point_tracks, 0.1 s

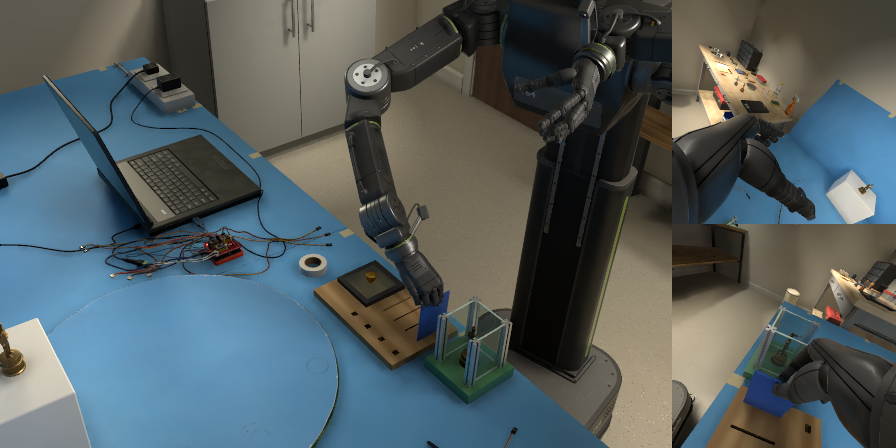R 190 146 1539, 26 67 70, 48 54 -69, 0, tips 12 35 105, 14 46 106, 6 36 57, -8 34 52, -17 33 47. L 296 -176 1198, -92 37 10, -19 -67 71, 81, tips 13 10 103, 18 -89 104, 3 -89 105, -11 -90 102, -24 -88 86. Base. Camera 1142, 0 -80 -59
0: (421.9, 259.0, 1.456)
1: (430.5, 295.3, 1.546)
2: (436.4, 301.5, 1.533)
3: (0.012, 0.035, 0.105)
4: (0.014, 0.046, 0.106)
5: (0.006, 0.036, 0.057)
6: (-0.008, 0.034, 0.052)
7: (-0.017, 0.033, 0.047)
10: (608.4, 74.3, 1.186)
11: (520.0, 87.2, 1.234)
12: (544.7, 125.1, 1.162)
13: (0.013, 0.010, 0.103)
14: (0.018, -0.089, 0.104)
15: (0.003, -0.089, 0.105)
16: (-0.011, -0.090, 0.102)
17: (-0.024, -0.088, 0.086)
base: (0.000, 0.000, 0.000)

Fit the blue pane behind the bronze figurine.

0: (422.5, 249.2, 1.442)
1: (431.2, 286.4, 1.533)
2: (437.1, 292.6, 1.519)
3: (0.013, 0.045, 0.101)
4: (0.016, 0.035, 0.102)
5: (0.006, 0.036, 0.056)
6: (-0.008, 0.034, 0.051)
7: (-0.017, 0.033, 0.046)
10: (608.3, 74.2, 1.186)
11: (519.9, 87.1, 1.234)
12: (544.7, 125.1, 1.162)
